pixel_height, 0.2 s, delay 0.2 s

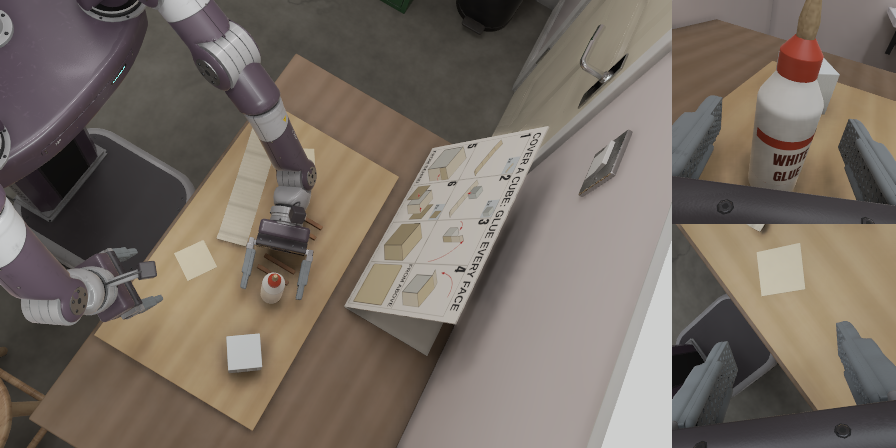R -175 999 235, 31 88 35, 53 15 -83, 80. L 52 1073 243, -17 17 -97, -98 1 17, 94. Base. Camera 1136, 15 93 33, 99 -16 0

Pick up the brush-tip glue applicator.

R139277137 L271287063499500499460 B500500500
